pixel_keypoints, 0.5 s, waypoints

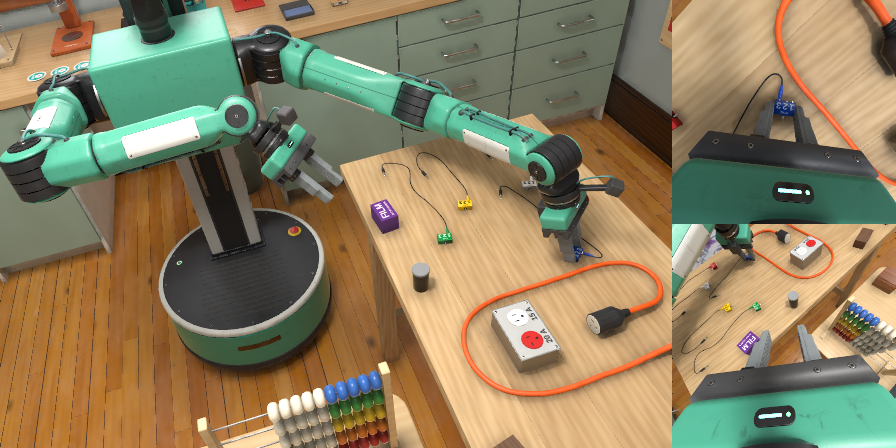R -10 -67 1036, 78 60 20, -36 68 -64, 40. L 459 50 1092, 37 78 50, -57 62 -54, 29. Camera 856, -12 -72 -69

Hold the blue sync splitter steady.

R442383501499429500488460501 L718449482726529492729519478
